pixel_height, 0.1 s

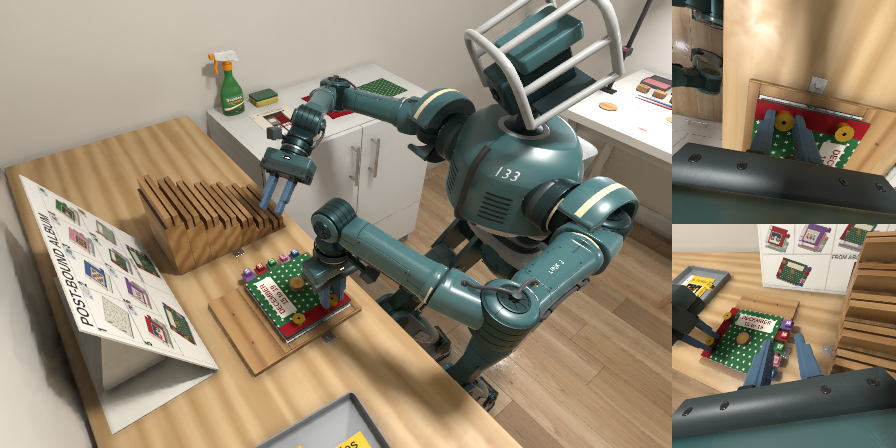R -124 602 721, -34 58 -74, -91 0 42, 28. L 8 696 549, 0 100 0, -80 0 -60, 24. Base. Camera 749, 2 67 74, 100 -2 0

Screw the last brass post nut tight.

L331297053500512500496 B500500500
